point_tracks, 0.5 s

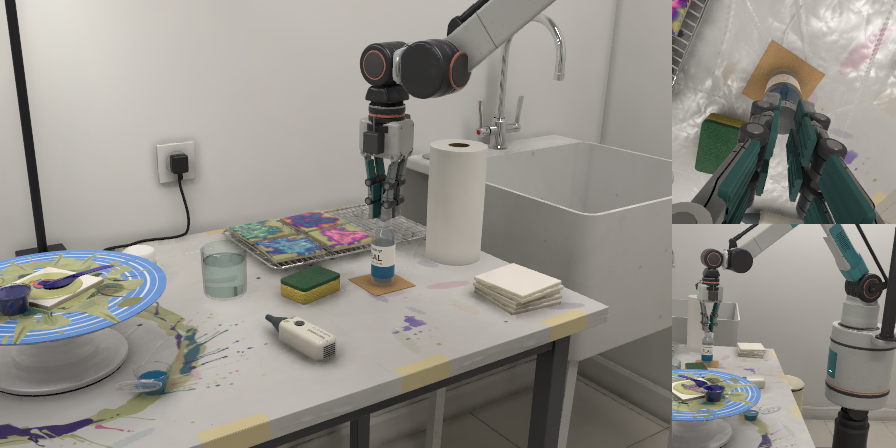R 87 -31 1310, 0 95 32, 78 20 -60, 14. Camera 534, 0 -95 -32
0: (385.2, 139.8, 1.272)
1: (376.1, 204.0, 1.320)
2: (391.5, 207.5, 1.299)

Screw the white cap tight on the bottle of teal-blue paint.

0: (385.1, 151.9, 1.278)
1: (376.7, 215.2, 1.327)
2: (391.0, 219.2, 1.305)
